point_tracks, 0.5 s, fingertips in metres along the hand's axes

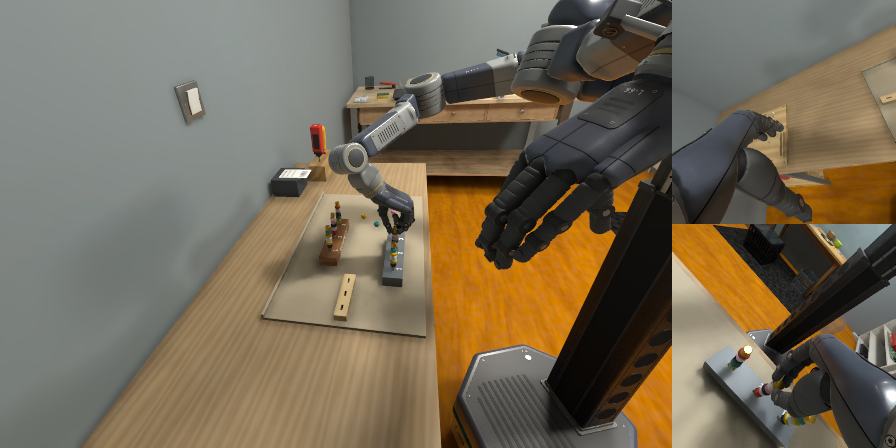R 153 10 838, 8 83 55, 99 -10 2, 7, tips 15 34 125, 24 57 126, 7 56 125, -10 40 66, -22 39 59. L 204 8 315, 8 83 55, 98 -15 8, 96, tips 15 12 123, 21 -106 124, 4 -106 125, -13 -107 122, -28 -104 102. Base. Camera 1402, -8 -83 -55
0: (395.3, 185.4, 0.772)
1: (389.0, 227.5, 0.837)
2: (399.3, 226.4, 0.838)
3 thumb: (0.015, 0.034, 0.125)
4 index: (0.024, 0.057, 0.126)
5 middle: (0.007, 0.056, 0.125)
6 ring: (-0.010, 0.040, 0.066)
7 little: (-0.022, 0.039, 0.059)
10: (586.5, 103.5, 0.250)
11: (599.1, 221.9, 0.320)
12: (488.2, 240.4, 0.310)
13 thumb: (0.015, 0.012, 0.123)
14 index: (0.021, -0.106, 0.124)
15 middle: (0.004, -0.106, 0.125)
16 ring: (-0.013, -0.107, 0.122)
17 little: (-0.028, -0.104, 0.102)
base: (0.000, 0.000, 0.000)

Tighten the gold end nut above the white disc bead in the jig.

0: (395.4, 185.1, 0.774)
1: (391.6, 224.8, 0.848)
2: (396.8, 228.2, 0.833)
3 thumb: (0.016, 0.047, 0.121)
4 index: (0.023, 0.050, 0.123)
5 middle: (0.006, 0.052, 0.123)
6 ring: (-0.010, 0.040, 0.063)
7 little: (-0.021, 0.039, 0.056)
10: (584.9, 102.6, 0.250)
11: (598.0, 220.9, 0.321)
12: (487.4, 239.5, 0.311)
